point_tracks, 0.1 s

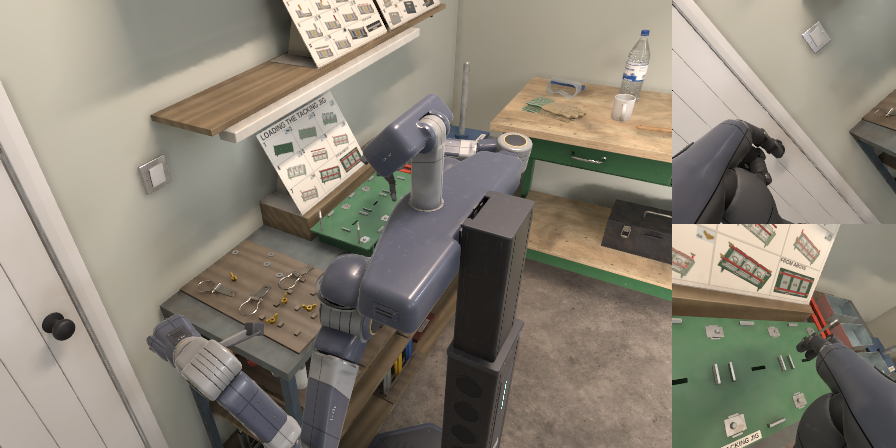R 165 -112 1649, 8 82 57, -19 -55 81, 96, tips 16 -36 106, 21 130 107, 4 130 108, -13 130 104, -31 125 83. L -294 238 974, -25 53 81, 61 74 -29, 51, tips 15 -2 124, 14 -92 125, 6 -44 74, -10 -40 66, -21 -39 59. Base. Camera 1038, -7 -82 -57
0: (385.4, 155.2, 1.580)
1: (391.2, 197.5, 1.602)
2: (381.3, 179.7, 1.696)
3: (0.016, -0.036, 0.106)
4: (0.021, 0.130, 0.107)
5: (0.004, 0.130, 0.108)
6: (-0.013, 0.130, 0.104)
7: (-0.031, 0.125, 0.083)
10: (180.9, 324.5, 0.877)
11: (190.6, 362.8, 0.964)
12: (171.2, 332.6, 0.985)
13: (0.015, -0.002, 0.124)
14: (0.014, -0.092, 0.125)
15: (0.006, -0.044, 0.074)
16: (-0.010, -0.040, 0.066)
17: (-0.021, -0.039, 0.059)
base: (0.000, 0.000, 0.000)

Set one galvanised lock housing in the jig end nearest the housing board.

0: (385.6, 155.1, 1.582)
1: (391.4, 197.4, 1.603)
2: (381.5, 179.7, 1.697)
4: (0.021, 0.129, 0.107)
6: (-0.013, 0.131, 0.104)
10: (181.4, 323.7, 0.878)
11: (190.9, 362.1, 0.964)
12: (171.6, 332.0, 0.985)
13: (0.015, -0.001, 0.124)
base: (-0.001, -0.056, 0.000)
